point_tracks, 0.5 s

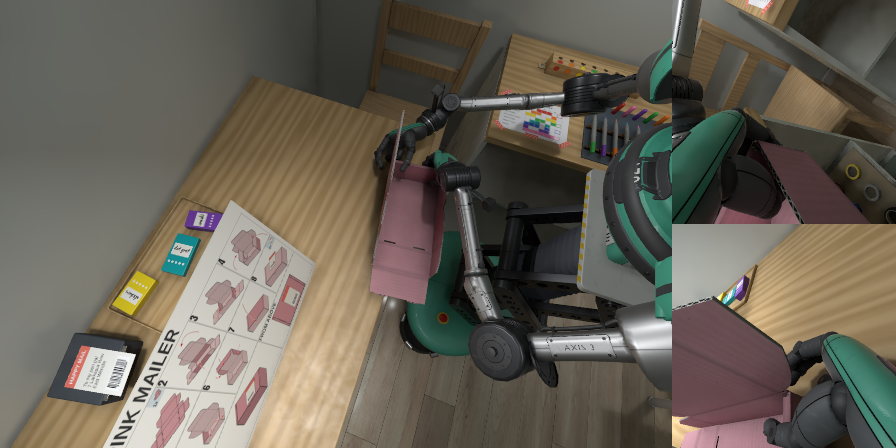R 151 -156 832, -27 95 -18, -91 -18 38, 42, tips 12 19 124, 23 76 125, 7 76 126, -10 40 66, -21 39 60. L 265 -119 867, -31 24 92, -52 77 -37, 2, tips 16 -39 122, 18 -59 124, 2 -54 125, -12 -51 121, -27 -54 109. Base. Camera 1570, 2 -37 -93
0: (401.6, 124.5, 0.853)
1: (402.9, 165.9, 0.820)
2: (380.2, 163.3, 0.843)
3: (0.012, 0.019, 0.124)
4: (0.023, 0.076, 0.125)
5: (0.007, 0.076, 0.126)
6: (-0.010, 0.040, 0.066)
7: (-0.021, 0.039, 0.060)
10: (459.1, 162.3, 0.757)
11: (428.4, 183.1, 0.863)
12: (431.7, 177.4, 0.871)
13: (0.016, -0.039, 0.122)
14: (0.018, -0.059, 0.124)
15: (0.002, -0.054, 0.125)
16: (-0.012, -0.051, 0.121)
17: (-0.027, -0.054, 0.109)
base: (0.000, 0.000, 0.000)

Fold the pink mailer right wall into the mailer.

0: (401.5, 124.5, 0.865)
1: (397.0, 164.6, 0.835)
2: (379.9, 161.6, 0.855)
3: (-0.001, 0.031, 0.120)
10: (454.2, 163.5, 0.757)
11: (424.4, 183.0, 0.865)
12: (427.8, 178.1, 0.872)
13: (0.020, -0.071, 0.104)
14: (0.020, -0.039, 0.115)
15: (0.005, -0.042, 0.119)
16: (-0.012, -0.048, 0.119)
17: (-0.027, -0.055, 0.109)
